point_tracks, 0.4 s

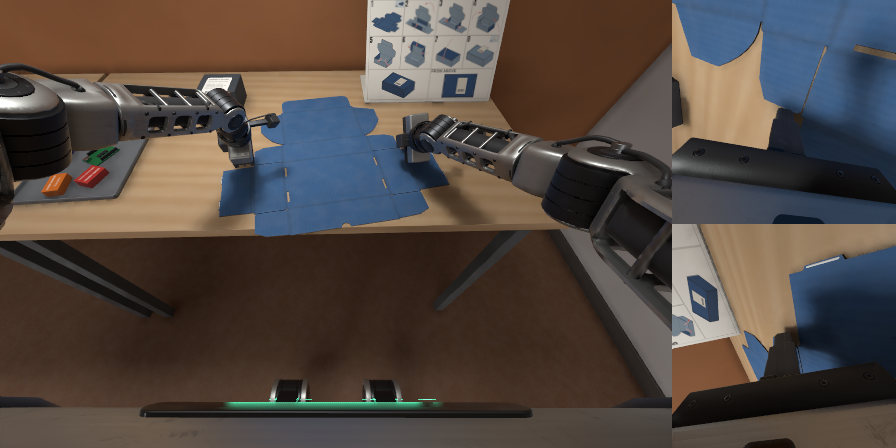R 186 -234 731, -13 -24 96, 12 96 26, 0. L -231 -176 691, -9 18 98, 17 97 -16, 0. Base. Head 0 55. Camera 479, 0 -57 -82
0: (419.3, 137.2, 0.616)
1: (400.3, 136.9, 0.729)
2: (400.7, 144.2, 0.734)
10: (236.1, 134.3, 0.574)
11: (249.3, 160.9, 0.689)
12: (248.4, 153.9, 0.693)
base: (0.000, 0.000, 0.000)
head: (0.001, 0.959)

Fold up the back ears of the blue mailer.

0: (420.2, 143.6, 0.588)
1: (401.3, 148.3, 0.705)
2: (401.9, 155.8, 0.707)
10: (235.8, 143.0, 0.560)
11: (250.6, 168.8, 0.676)
12: (250.1, 161.6, 0.679)
head: (0.001, 0.957)
